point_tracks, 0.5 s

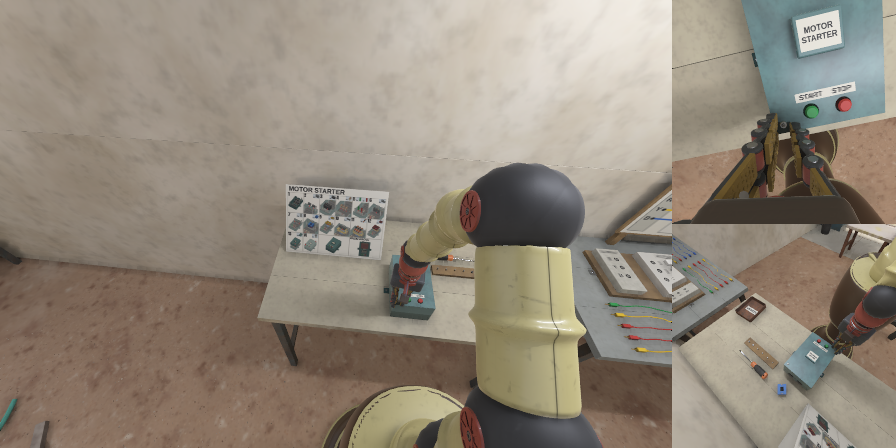R 213 260 906, 0 67 74, 96 21 -19, 15. Base. Camera 972, 0 -67 -75
0: (404.6, 281.8, 0.817)
1: (392.6, 298.2, 0.910)
2: (402.8, 300.9, 0.903)
base: (0.000, 0.000, 0.000)

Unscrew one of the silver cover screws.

0: (402.4, 279.9, 0.822)
1: (394.6, 293.2, 0.923)
2: (397.2, 302.6, 0.900)
